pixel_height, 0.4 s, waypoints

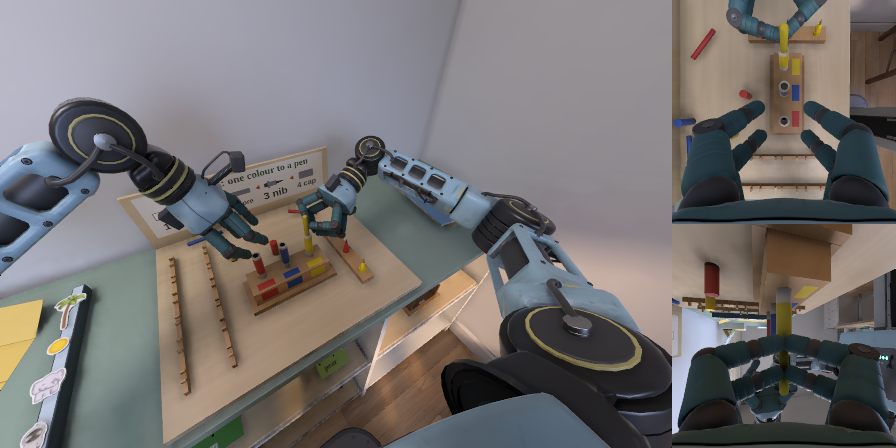R -57 338 348, -61 48 -63, 72 0 -69, 0, tips 19 -6 108, 19 7 108, -19 8 109, -19 -9 109. L -154 285 288, 39 89 24, 52 0 -86, 39, tips 19 28 131, 19 -28 131, -19 -28 131, -19 28 131. Base. Camera 469, 0 67 75, 100 0 0

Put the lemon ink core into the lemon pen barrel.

R308234127500500500500t500500500i500499499m500498498r500502498 L247235184500500500499t500500500i500500500m500500500r500500500 B500500500
